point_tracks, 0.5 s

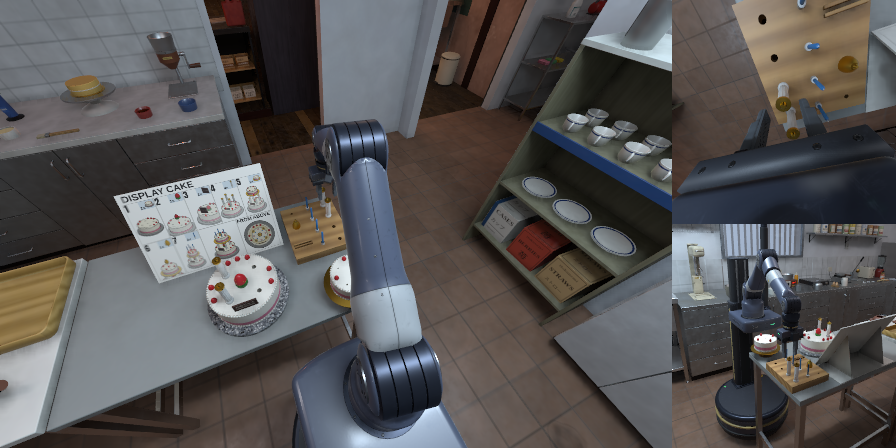R -31 -106 921, 0 65 76, -93 28 -24, 44. Base. Camera 779, 0 -65 -76
0: (325.6, 165.7, 0.830)
1: (334.8, 190.9, 0.929)
2: (317.8, 195.5, 0.913)
base: (0.000, 0.000, 0.000)

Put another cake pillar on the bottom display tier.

0: (326.2, 177.9, 0.867)
1: (330.0, 202.4, 0.962)
2: (323.9, 204.1, 0.956)
